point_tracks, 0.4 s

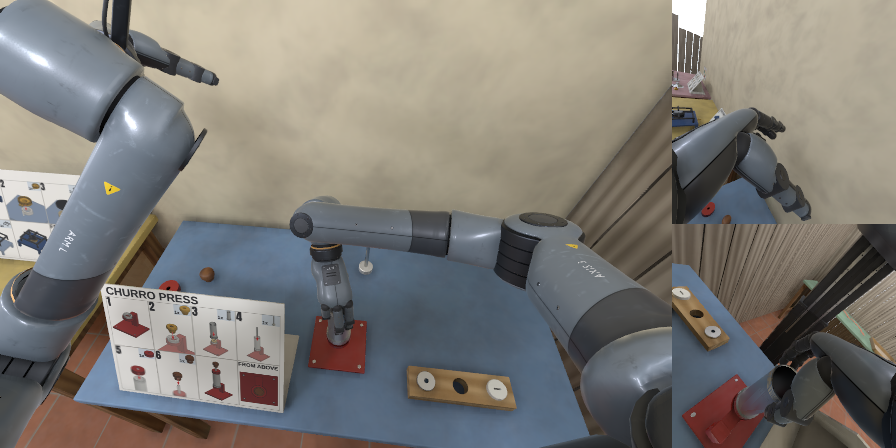R 7 187 674, -1 68 73, 18 72 -67, 60, tips 17 8 123, 27 85 125, 6 85 124, -13 41 66. L -221 -216 414, 32 -25 91, 89 41 -20, 96, tips 17 13 122, 29 -106 123, 6 -107 125, -18 -107 121. Base. Camera 1658, 0 -68 -74
0: (339.2, 278.4, 0.586)
1: (335.1, 292.3, 0.701)
2: (341.8, 325.6, 0.647)
3: (0.017, 0.008, 0.123)
4: (0.027, 0.085, 0.125)
5: (0.006, 0.085, 0.124)
6: (-0.013, 0.041, 0.066)
10: (73.4, 35.8, 0.305)
11: (205.8, 76.4, 0.403)
12: (138.5, 50.3, 0.426)
13: (0.017, 0.013, 0.122)
14: (0.029, -0.106, 0.123)
15: (0.006, -0.107, 0.125)
16: (-0.018, -0.107, 0.121)
base: (0.000, 0.000, 0.000)

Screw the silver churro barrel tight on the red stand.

0: (339.8, 278.4, 0.586)
1: (335.6, 292.2, 0.701)
2: (342.7, 325.5, 0.647)
6: (-0.013, 0.041, 0.067)
10: (75.1, 35.6, 0.305)
11: (207.2, 76.3, 0.402)
12: (139.8, 50.1, 0.426)
